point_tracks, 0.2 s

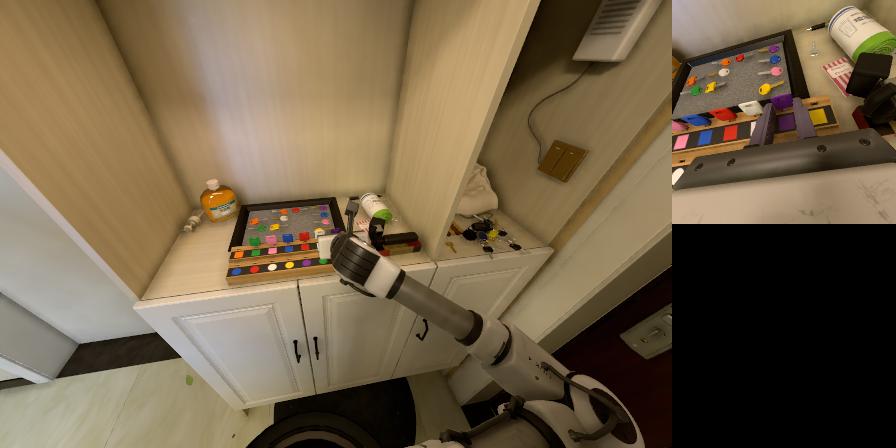R 1 33 604, -15 -13 98, 99 -10 14, 26. Base. Head -12 38. Camera 457, 0 -79 -61
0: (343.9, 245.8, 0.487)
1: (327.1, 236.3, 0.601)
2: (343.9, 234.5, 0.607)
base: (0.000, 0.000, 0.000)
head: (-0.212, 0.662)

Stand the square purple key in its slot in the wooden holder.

0: (343.9, 245.7, 0.487)
1: (324.3, 236.6, 0.600)
2: (346.6, 234.1, 0.608)
head: (-0.213, 0.662)
